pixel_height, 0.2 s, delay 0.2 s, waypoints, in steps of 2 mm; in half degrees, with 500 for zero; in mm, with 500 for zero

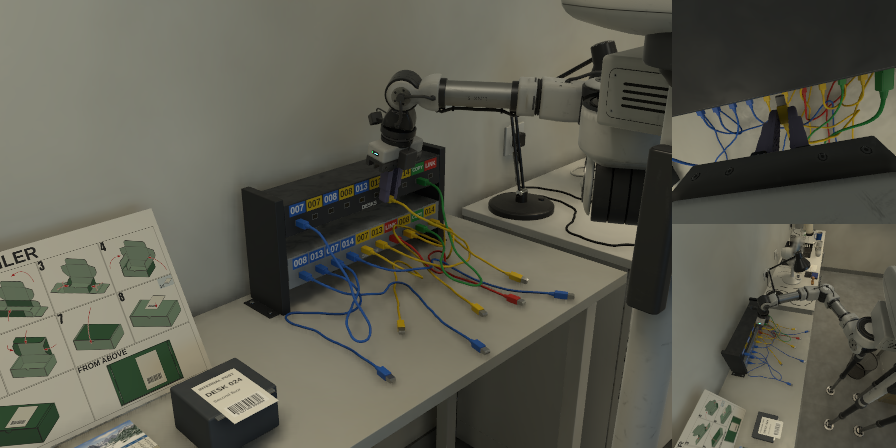R 90 502 1383, -13 98 16, 74 -1 67, 13. Camera 1457, -1 38 93, 100 3 0

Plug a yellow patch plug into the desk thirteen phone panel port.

R386192478500502501487
